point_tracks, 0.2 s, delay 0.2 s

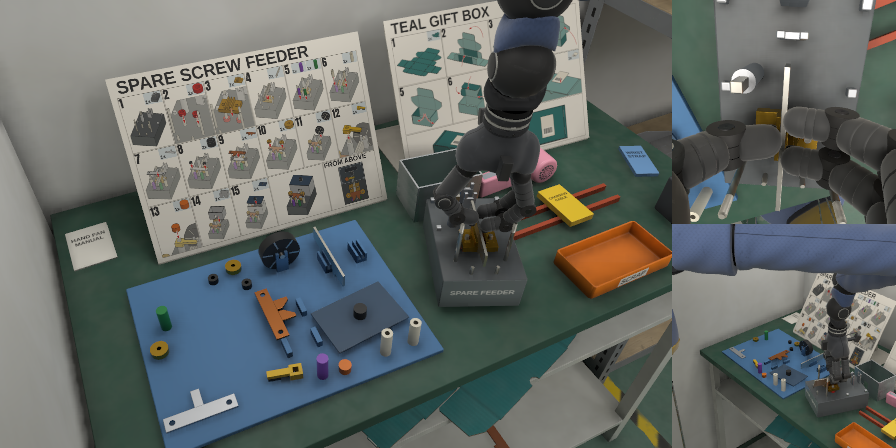R 217 -3 915, -3 72 70, 100 2 3, 0, tips 0 -13 159, 15 9 160, -15 9 161. Base. Camera 734, 0 -73 -69
0: (494.6, 158.4, 0.831)
1: (470.9, 220.6, 0.914)
2: (483.9, 220.8, 0.915)
3: (0.000, -0.013, 0.159)
4: (0.015, 0.009, 0.160)
5: (-0.015, 0.009, 0.161)
base: (0.000, 0.000, 0.000)

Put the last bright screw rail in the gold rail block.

0: (494.5, 158.4, 0.831)
1: (465.9, 220.6, 0.914)
2: (488.9, 220.9, 0.915)
3: (0.000, -0.020, 0.158)
4: (0.015, 0.018, 0.160)
5: (-0.015, 0.018, 0.160)
